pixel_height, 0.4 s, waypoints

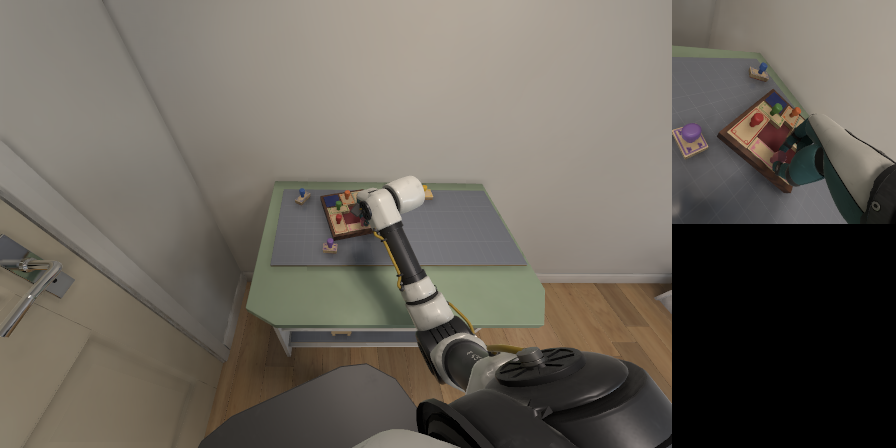R 97 560 505, -1 100 5, -40 -5 92, 5, tips 15 33 125, 15 62 125, 7 45 63, -10 43 56, -22 41 51. Base. Camera 622, 2 76 65, 100 -2 0

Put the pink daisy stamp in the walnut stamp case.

R363218065500500500502t500498500i500502500m500500500r501499501l501499501 B500500500
